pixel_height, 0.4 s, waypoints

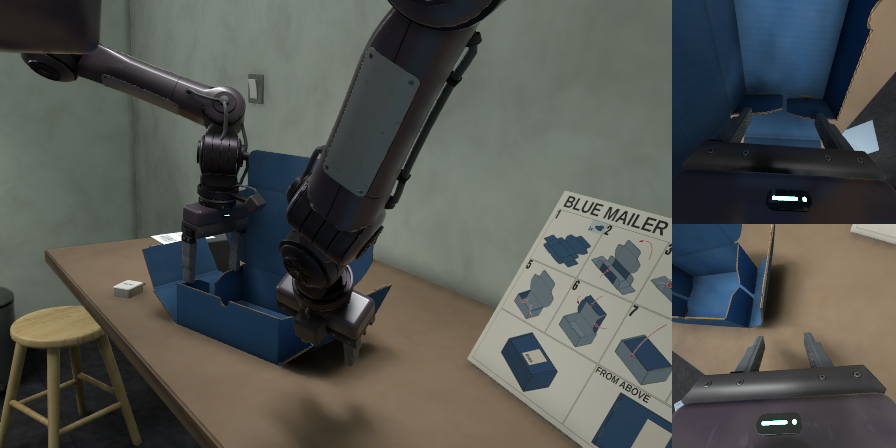R 4 344 771, 7 79 61, 86 26 -43, 56. L -206 345 1076, -8 99 7, -64 0 -77, 91. Base. Camera 427, 1 23 97, 100 -4 0

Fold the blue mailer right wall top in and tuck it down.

R371340065512504527500 L211275069498500501501 B500500500
